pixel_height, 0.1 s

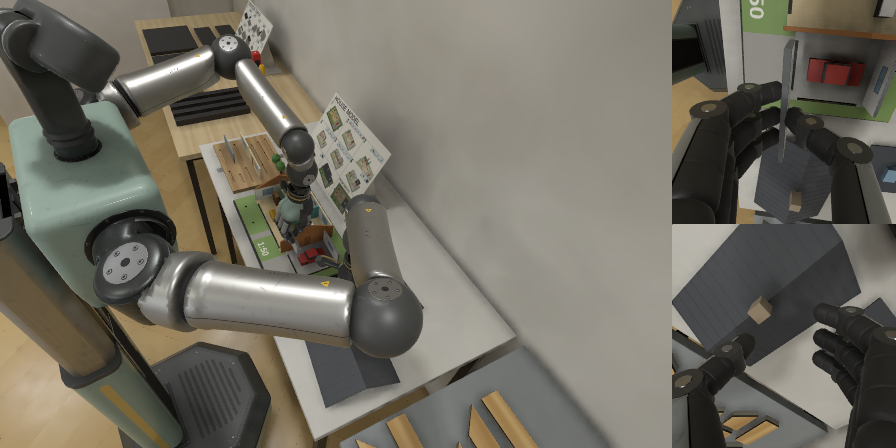R 92 835 516, 0 100 1, 26 0 96, 49, tips 0 -34 145, 23 32 146, 0 33 147, -23 33 147. L -68 831 725, -11 99 1, 90 10 43, 0, tips 0 9 145, 23 -9 146, 0 -9 147, -23 -8 147. Base. Camera 995, 5 73 68, 100 -7 0

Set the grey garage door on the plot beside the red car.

R349297160t500500500i500500500m500500500r500500500 L292242117500500499500t500480489i500510496m500511496r500510496 B500500500
